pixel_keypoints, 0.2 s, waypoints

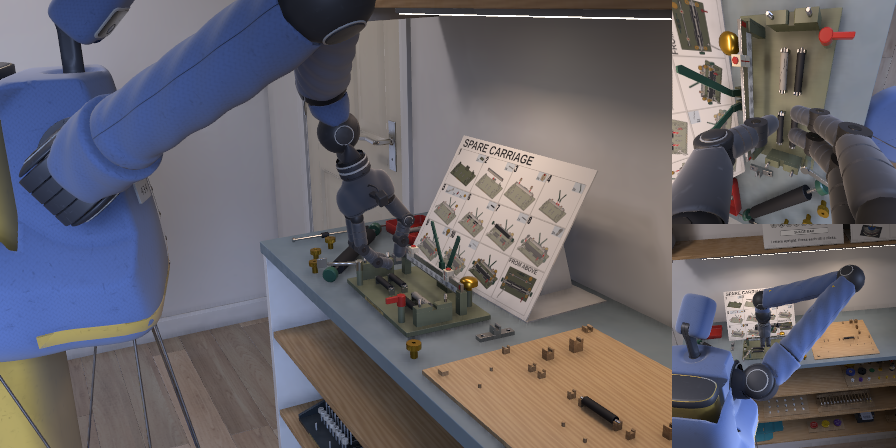R 104 54 1429, 38 83 41, -86 48 -19, 12, tips 0 -18 177, 15 17 179, -15 17 179. Base. Camera 597, -5 -95 -30

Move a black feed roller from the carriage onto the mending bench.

R538473473570547474553561473t500500500i500501500m500500500 B500500500
